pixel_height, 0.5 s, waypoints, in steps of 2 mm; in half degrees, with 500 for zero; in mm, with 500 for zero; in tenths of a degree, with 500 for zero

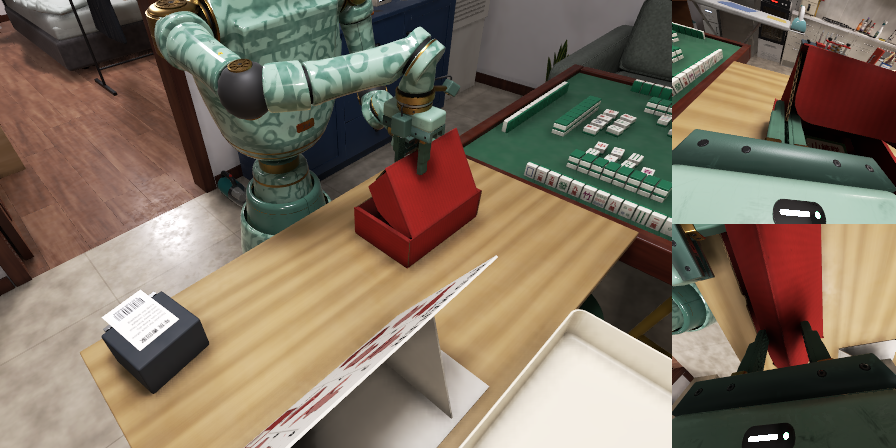R 124 480 741, 0 100 0, 69 0 -73, 46. L 222 534 839, 66 23 -71, -73 -2 -69, 2. Base. Camera 1442, -3 65 76, 100 5 0

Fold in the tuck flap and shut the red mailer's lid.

R409163479500500500499 L442153456501500500524
